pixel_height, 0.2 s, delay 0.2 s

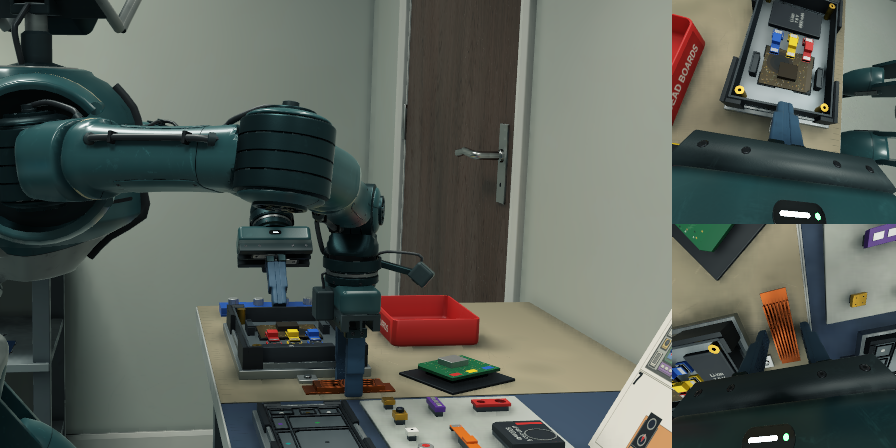R 27 358 1176, 0 100 0, 20 0 -98, 44. L -74 325 1457, 13 72 -69, -98 1 -19, 0. Base. Camera 371, 0 14 99, 100 -3 0

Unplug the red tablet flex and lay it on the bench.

R345344054500500500500 L279305039500500500501 B500500500
